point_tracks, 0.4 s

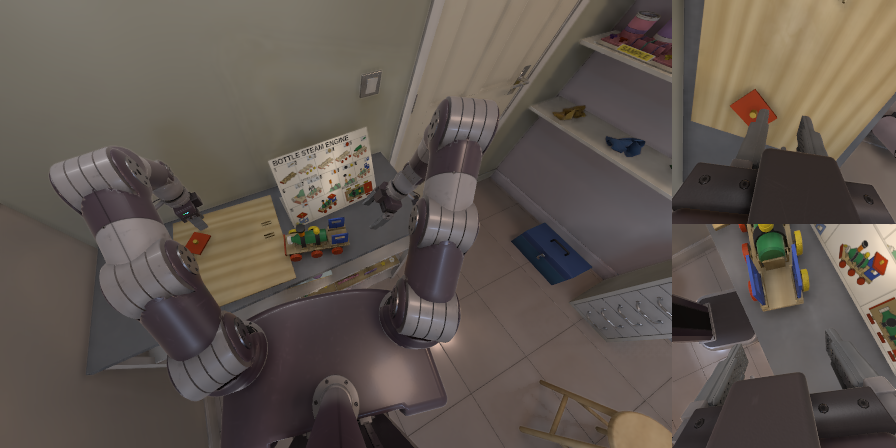R 125 -36 805, -48 52 71, -17 -85 51, 94. L -467 -8 772, 1 53 85, 57 70 -44, 36. Base. Camera 838, 0 -52 -85
0: (392.0, 192.6, 0.720)
1: (374.0, 226.7, 0.776)
2: (366.2, 200.5, 0.833)
10: (178.5, 199.1, 0.670)
11: (201.9, 226.4, 0.760)
12: (197.0, 215.1, 0.784)
base: (0.000, 0.000, 0.000)

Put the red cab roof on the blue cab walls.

0: (391.9, 192.6, 0.720)
1: (373.8, 226.7, 0.776)
2: (366.1, 200.5, 0.834)
10: (159.9, 206.1, 0.703)
11: (185.0, 231.0, 0.794)
12: (179.5, 220.6, 0.817)
